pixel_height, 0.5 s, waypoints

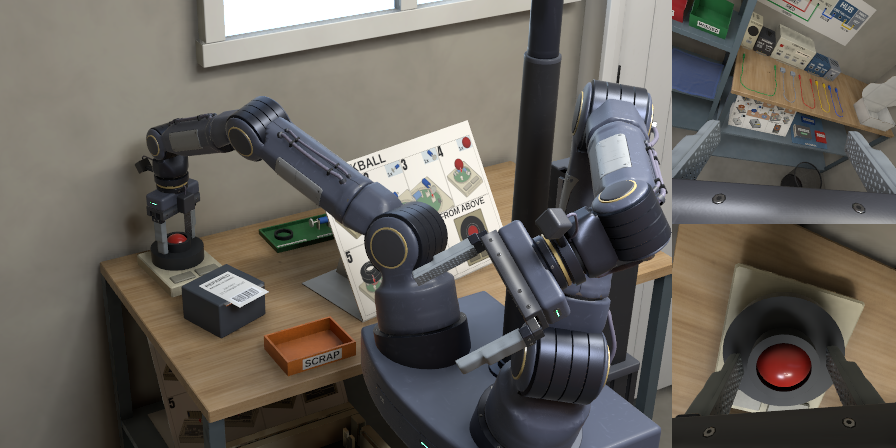R -333 1101 2042, 0 100 0, 57 0 82, 73. L 118 653 1031, -88 45 -14, -34 -40 85, 110. Base. Camera 1172, 0 46 89, 100 0 0

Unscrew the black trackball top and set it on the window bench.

R176239071500610500500 L445317520500500500500 B500500500
